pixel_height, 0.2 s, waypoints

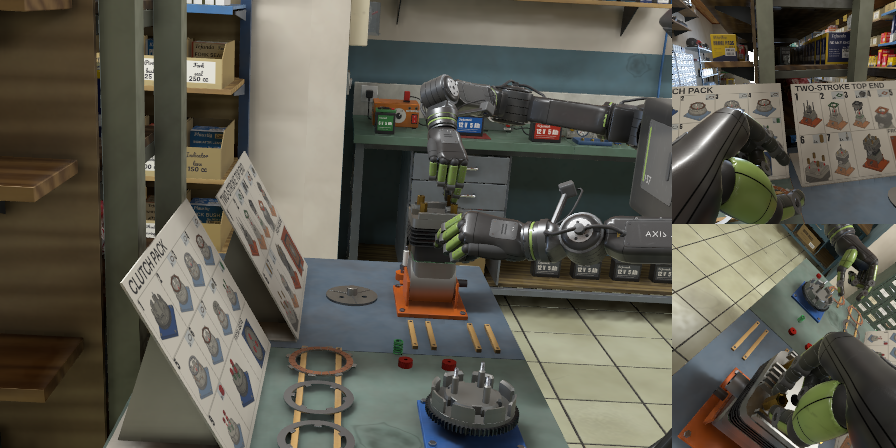R 254 386 1623, -1 100 0, 14 0 -99, 0, tips 13 35 124, 18 57 125, 7 43 71, -10 40 63, -21 39 56. L 209 394 1284, -46 63 63, 86 48 14, 15, tips 15 -26 124, 15 -68 125, 6 -43 74, -10 -40 66, -21 -39 60. Base. Camera 611, 1 27 96, 100 -5 0

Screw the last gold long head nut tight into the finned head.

R450195226499546501500t504520492i501478490m500500498r500500498l500500498 L450249216500500500501t500500500i500500500m500500500r500500500l500500499 B500500500
